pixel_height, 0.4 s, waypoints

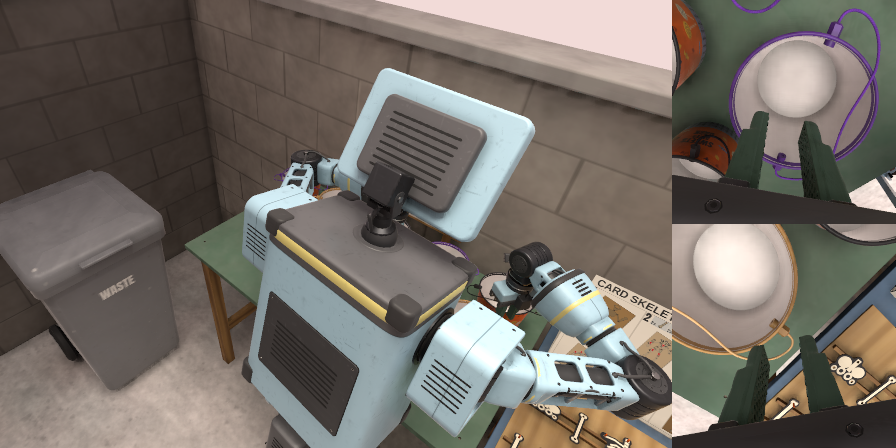R 492 864 686, 2 100 0, 97 -2 23, 25. L 212 864 933, 1 100 0, -8 0 -100, 25. Base. Camera 1081, 3 64 77, 100 -5 0

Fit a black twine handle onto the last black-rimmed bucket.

R494319223500523501500 L375243221500494501500 B500500500
